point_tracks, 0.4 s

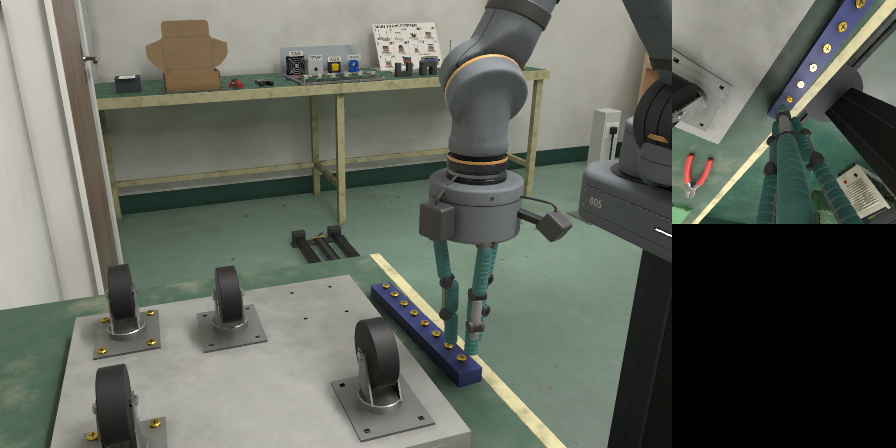R 157 134 708, 2 93 36, -14 -35 93, 20. Base. Camera 1215, -2 -93 -36
0: (471.0, 242.3, 0.665)
1: (471.0, 343.3, 0.689)
2: (459.6, 325.6, 0.727)
base: (0.000, 0.000, 0.000)

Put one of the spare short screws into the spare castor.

0: (467.0, 252.7, 0.666)
1: (467.2, 353.6, 0.689)
2: (456.7, 335.5, 0.727)
